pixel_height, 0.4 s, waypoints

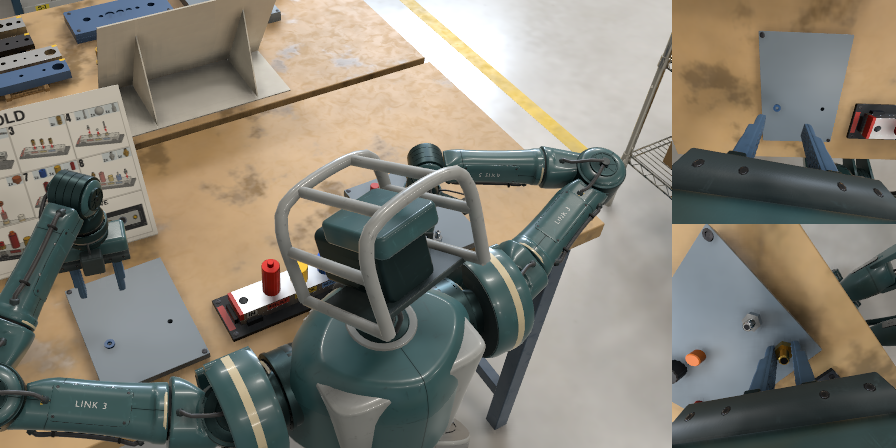R 188 1107 1025, 0 100 0, -2 0 -100, 21. L -352 993 815, 0 100 1, 95 0 30, 50. Base. Camera 1138, 2 72 70, 100 -3 0

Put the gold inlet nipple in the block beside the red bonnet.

R403229088500479500479 B500500500
